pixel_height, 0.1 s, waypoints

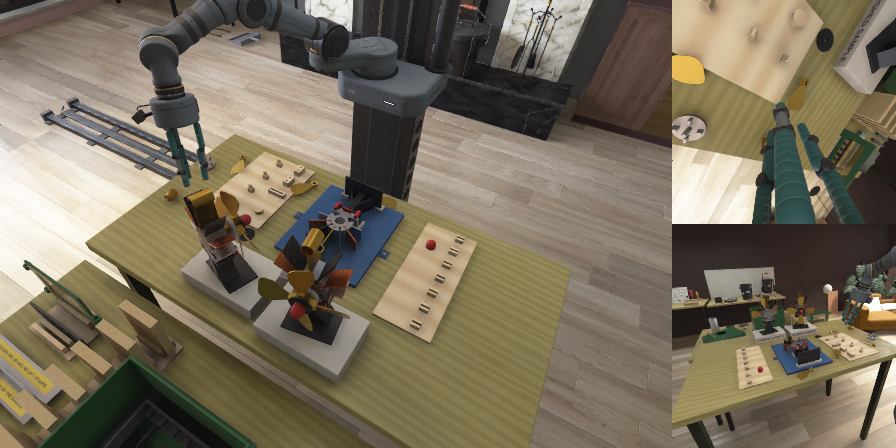R -359 659 785, 8 96 -28, 69 -25 -68, 44. Base. Camera 745, 1 73 69, 100 -1 0

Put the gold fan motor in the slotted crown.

R167177071505506514500 B500500500
